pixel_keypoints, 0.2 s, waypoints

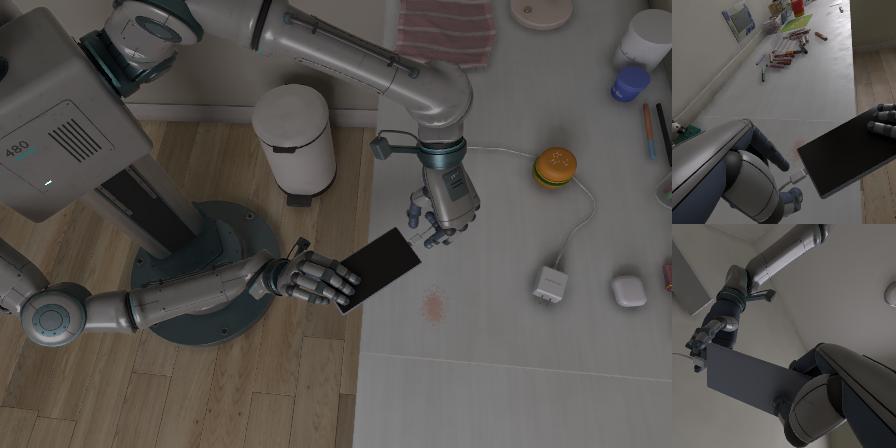R 23 97 690, 88 35 -33, -12 -49 -86, 2, tips 18 45 115, 23 63 122, 5 61 120, -12 59 120, -17 31 85. L 134 13 696, -21 42 88, -56 -79 25, 9, tips 15 -28 122, 15 -67 123, 6 -37 87, -9 -31 78, -18 -32 70. Camera 766, -8 -41 -91

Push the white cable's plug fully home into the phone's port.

R449549500515595497513590502t503526480i498484494m501488494r501494498l500500501 L616461512578506509587524511i500501500m500501500r500499500l501500500
